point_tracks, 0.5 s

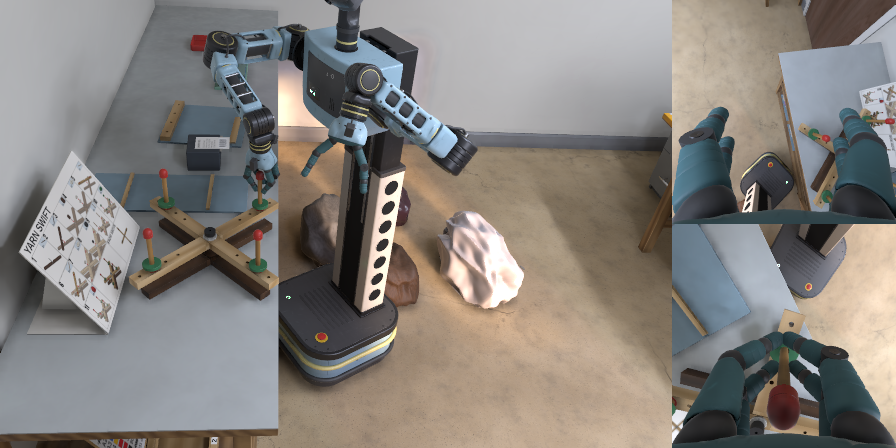R -212 -114 1814, -3 71 70, 92 30 -26, 0, tips 19 -7 131, 19 5 131, -19 12 132, -19 -13 132. L -2 -100 1367, -27 94 19, -96 -27 -3, 112, tips 19 66 131, 19 -66 131, -19 -66 131, -19 66 131. Base. Camera 1196, 7 -79 -61
0: (259.8, 151.0, 1.730)
1: (259.0, 182.7, 1.817)
2: (265.1, 184.6, 1.812)
3: (0.019, -0.007, 0.131)
4: (0.019, 0.005, 0.131)
5: (-0.019, 0.012, 0.132)
6: (-0.019, -0.013, 0.132)
10: (349.4, 124.0, 1.345)
11: (305.2, 169.0, 1.365)
12: (363.0, 185.5, 1.369)
13: (0.019, 0.066, 0.131)
14: (0.019, -0.066, 0.131)
15: (-0.019, -0.066, 0.131)
16: (-0.019, 0.066, 0.131)
base: (0.000, 0.000, 0.000)

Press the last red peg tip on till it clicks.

0: (261.0, 151.7, 1.729)
1: (260.2, 183.4, 1.816)
2: (266.3, 185.4, 1.810)
3: (0.019, -0.004, 0.130)
4: (0.019, 0.000, 0.129)
5: (-0.019, 0.005, 0.129)
6: (-0.019, -0.005, 0.130)
10: (349.3, 124.1, 1.345)
11: (305.2, 169.0, 1.365)
12: (362.9, 185.6, 1.369)
